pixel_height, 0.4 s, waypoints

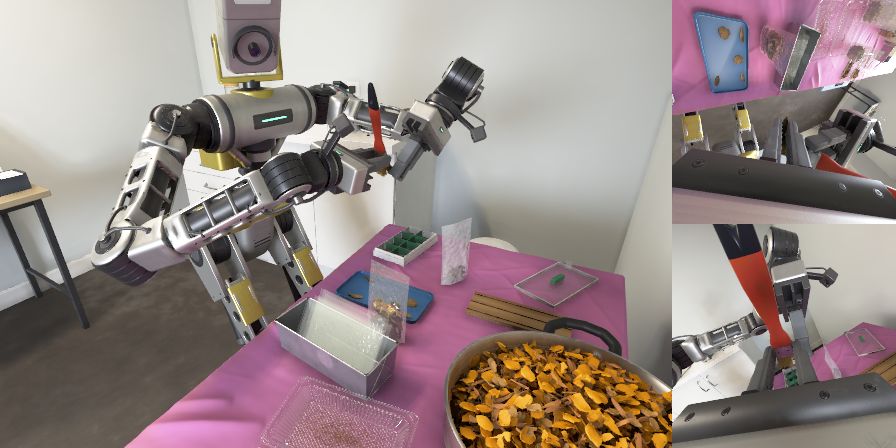R 69 192 692, 71 7 70, 67 25 -70, 25. L 111 224 703, -59 76 -29, -45 -60 -66, 8. Base. Camera 520, -1 42 91, 100 4 0

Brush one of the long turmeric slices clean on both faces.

R376157328500500500490 L397171296500500500499 B500500500
